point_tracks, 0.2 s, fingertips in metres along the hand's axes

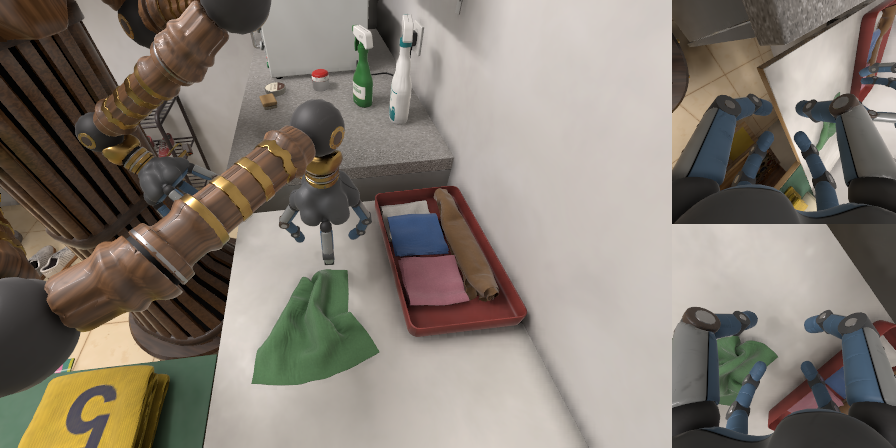R -17 24 692, 4 59 81, 100 -6 0, 97, tips 0 -63 179, 52 0 179, 0 54 179, -55 0 179. L -302 -22 767, 69 60 40, 66 -75 -1, 53, tips 0 36 179, 36 0 179, 0 -37 179, -36 0 179. Base. Camera 1419, -5 -68 -74
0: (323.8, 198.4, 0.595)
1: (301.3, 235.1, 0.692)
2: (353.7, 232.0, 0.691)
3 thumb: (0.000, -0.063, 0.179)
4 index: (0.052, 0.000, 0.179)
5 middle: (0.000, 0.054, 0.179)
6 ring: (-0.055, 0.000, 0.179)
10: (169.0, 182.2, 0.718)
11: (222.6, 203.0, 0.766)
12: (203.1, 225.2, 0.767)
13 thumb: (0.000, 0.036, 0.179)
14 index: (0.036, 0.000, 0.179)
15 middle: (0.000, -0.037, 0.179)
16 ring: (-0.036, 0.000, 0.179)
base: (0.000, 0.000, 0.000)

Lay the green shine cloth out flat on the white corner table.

0: (325.5, 204.1, 0.577)
1: (307.2, 240.4, 0.675)
2: (351.5, 240.3, 0.670)
3 thumb: (0.000, -0.051, 0.179)
4 index: (0.040, 0.000, 0.179)
5 middle: (0.000, 0.042, 0.179)
6 ring: (-0.042, 0.000, 0.179)
10: (169.0, 182.1, 0.718)
11: (222.7, 202.9, 0.766)
12: (203.2, 225.1, 0.767)
13 thumb: (0.000, 0.036, 0.178)
14 index: (0.037, 0.000, 0.179)
16 ring: (-0.037, 0.000, 0.179)
